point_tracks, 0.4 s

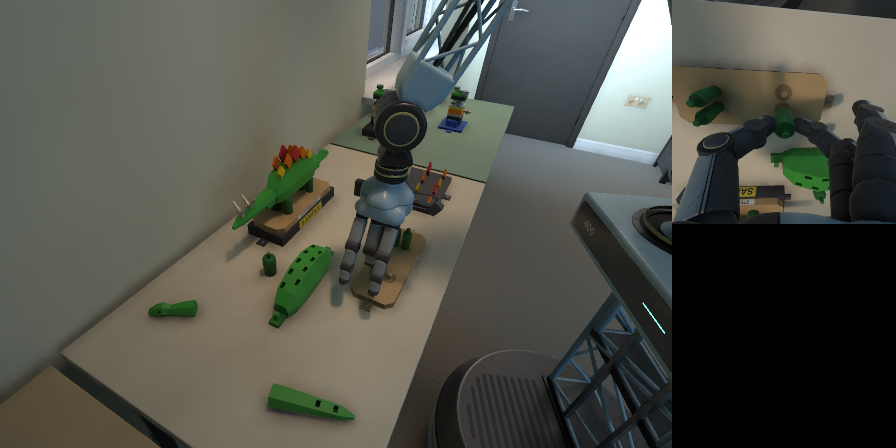R 89 59 737, -5 82 57, -46 49 -74, 20, tips 0 -22 174, 30 98 176, 0 21 177, -30 98 176. Base. Camera 569, 2 -79 -61
0: (385.2, 202.0, 0.668)
1: (381.2, 246.1, 0.752)
2: (374.0, 256.8, 0.722)
3: (0.000, -0.022, 0.174)
4: (0.030, 0.098, 0.176)
5: (0.000, 0.021, 0.177)
6: (-0.030, 0.098, 0.176)
base: (0.000, 0.000, 0.000)

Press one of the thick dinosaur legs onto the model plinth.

0: (384.4, 206.5, 0.676)
1: (379.2, 251.5, 0.754)
2: (374.7, 258.3, 0.735)
3: (0.000, 0.015, 0.154)
5: (0.000, -0.035, 0.139)
